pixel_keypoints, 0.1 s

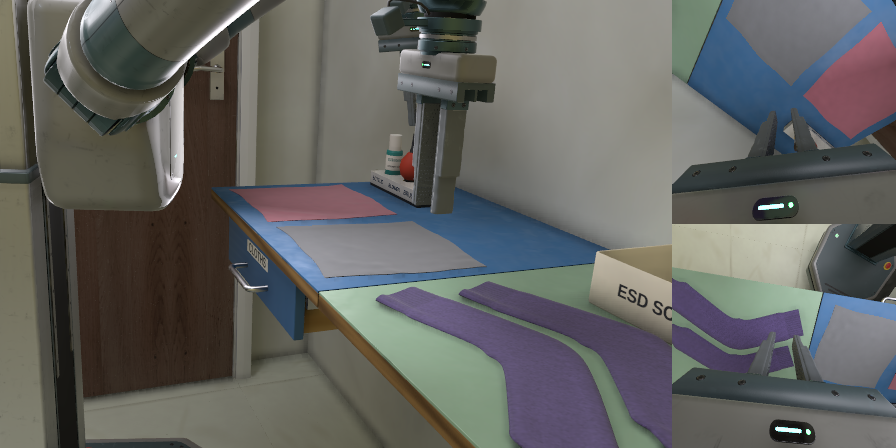R 112 -30 792, -5 96 27, -39 -27 88, 32. L 152 -185 1184, 10 94 33, -95 0 30, 27. Base. Camera 1139, 6 -96 -27

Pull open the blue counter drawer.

R605306500607469500584453500 L590238447580352440608348450 B500500500
